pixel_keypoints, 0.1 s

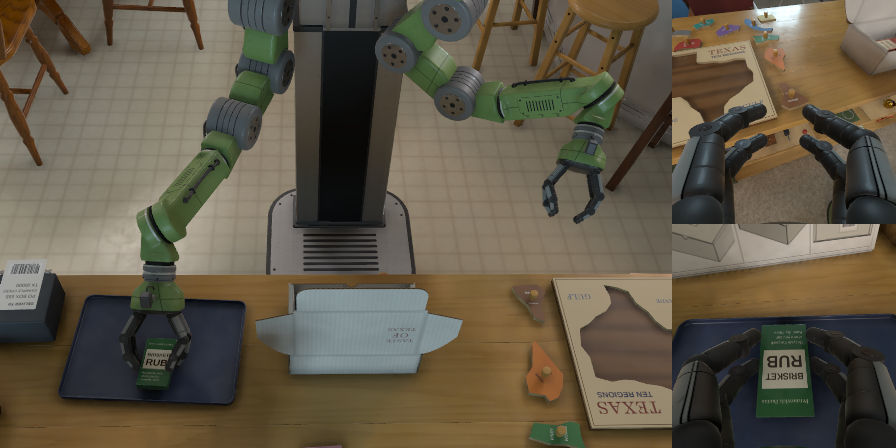R -331 252 1294, -5 100 1, -100 -5 -1, 45, tips 18 -31 147, 18 30 147, -18 34 147, -18 -34 147. L 468 -24 1432, -28 96 -6, -95 -27 17, 36, tips 18 26 147, 18 -26 147, -18 -26 147, -18 26 147. Base. Camera 1216, 4 -62 -78

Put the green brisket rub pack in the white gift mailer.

R319592489341688491302692487t500500499i500500500m500491499r500509498 L743397500713475500744487500t500500499i500500500m500500500r500500500 B500500500
